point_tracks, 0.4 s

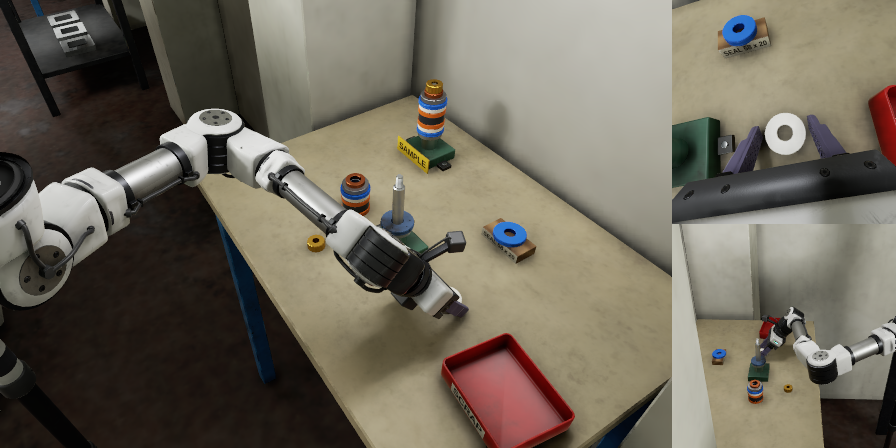R 183 118 877, 57 33 76, 51 58 -63, 63. Base. Camera 716, -4 -72 -69
0: (412.1, 275.7, 0.787)
1: (429.3, 277.7, 0.904)
2: (461.6, 311.2, 0.851)
base: (0.000, 0.000, 0.000)

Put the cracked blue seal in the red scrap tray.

0: (411.4, 275.1, 0.785)
1: (426.2, 274.5, 0.907)
2: (464.0, 313.9, 0.845)
